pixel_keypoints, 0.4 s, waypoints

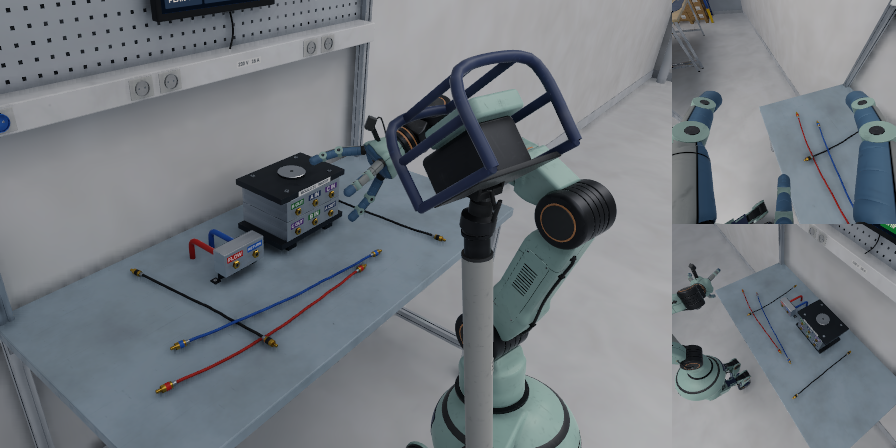R 8 -70 1155, -80 59 -13, -23 -10 97, 142, tips 0 -82 147, 71 41 147, -71 41 147. Base. Camera 1009, 4 -86 -51

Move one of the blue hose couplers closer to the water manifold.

R549396499512449499494444500 B539559499
